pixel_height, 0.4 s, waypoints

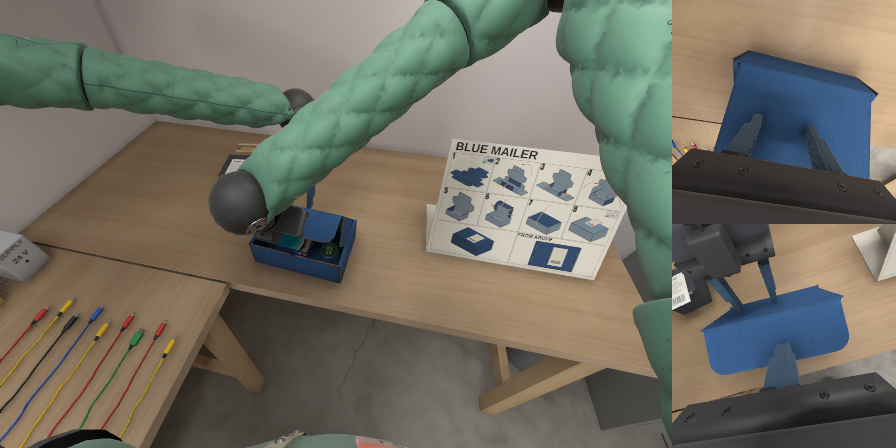R -92 456 400, 17 83 53, 96 -1 -30, 0. L -96 499 520, -7 97 -25, 96 0 -29, 59. Base. Head 2 48. Camera 657, 0 75 66, 100 0 0

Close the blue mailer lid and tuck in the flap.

R289231177501500501501 L295199157502500500501 B500500500 E501500
